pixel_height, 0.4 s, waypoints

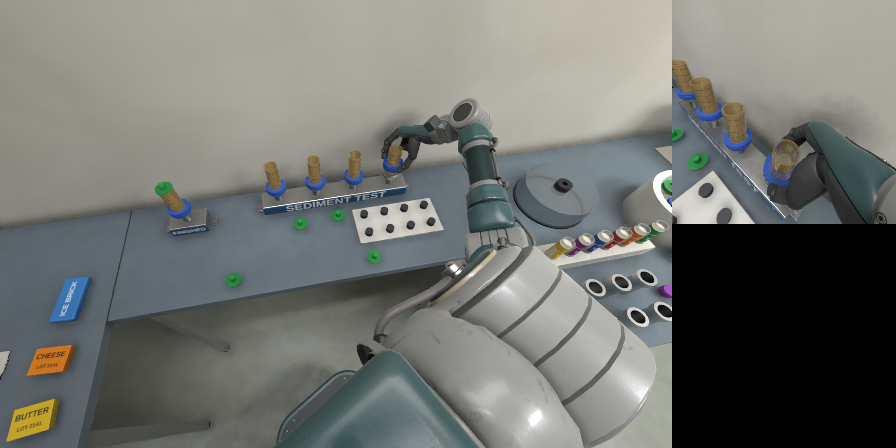R 157 588 577, -38 90 -21, -51 -2 86, 46, tips 15 14 124, 24 75 126, 7 76 125, -10 42 56, -22 42 51. Base. Head -38 58. Camera 709, 0 85 53, 100 0 0

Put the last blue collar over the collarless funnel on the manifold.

R392161117500500500485t501517497i499491498m500491498r500499501l501500500
